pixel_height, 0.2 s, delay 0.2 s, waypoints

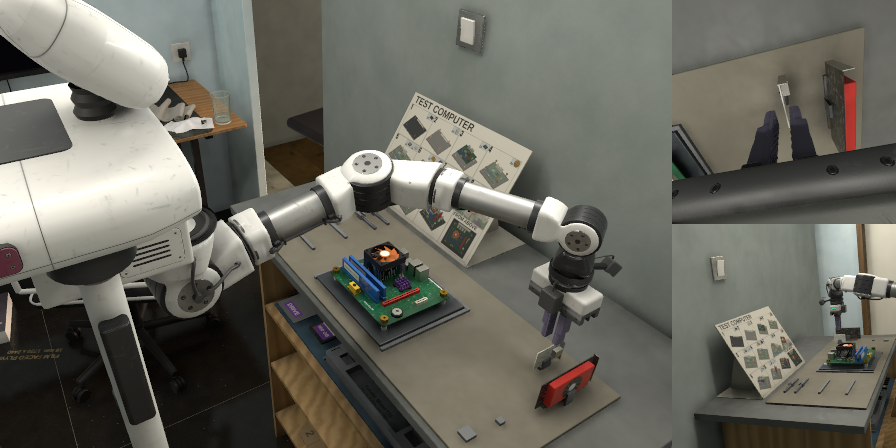R 386 734 758, 0 100 1, 52 1 -85, 14. Base. Camera 827, 0 55 84, 100 0 0

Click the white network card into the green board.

R552335087500500500500 B500500500
